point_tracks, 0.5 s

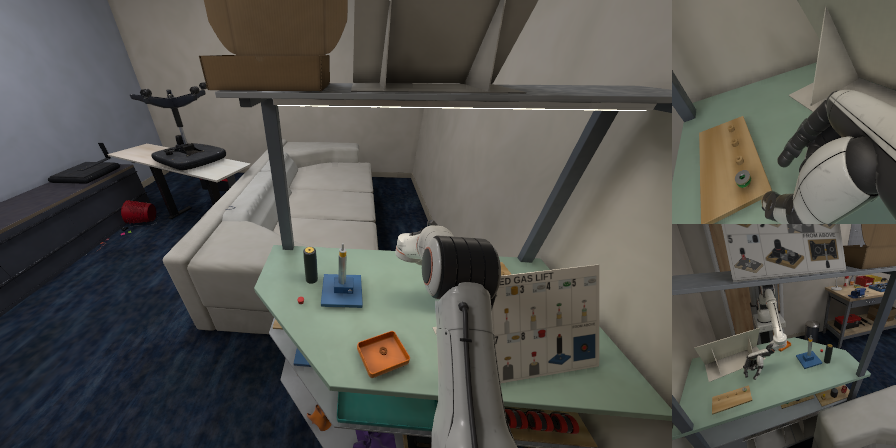R 469 183 969, 46 30 83, 75 37 -55, 20, tips 21 38 176, 22 96 178, 9 61 105, -14 57 93, -30 56 84. Base. Camera 762, 0 -83 -56
0: (456.7, 266.3, 0.869)
1: (453.5, 268.9, 0.980)
2: (464.2, 273.8, 0.958)
3: (0.021, 0.038, 0.176)
4: (0.022, 0.096, 0.178)
5: (0.009, 0.061, 0.105)
6: (-0.014, 0.057, 0.093)
7: (-0.030, 0.056, 0.084)
base: (0.000, 0.000, 0.000)

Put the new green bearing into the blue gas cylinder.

0: (458.8, 265.0, 0.886)
1: (455.8, 267.2, 0.997)
2: (466.3, 272.1, 0.976)
4: (0.021, 0.096, 0.178)
5: (0.009, 0.062, 0.105)
6: (-0.014, 0.057, 0.094)
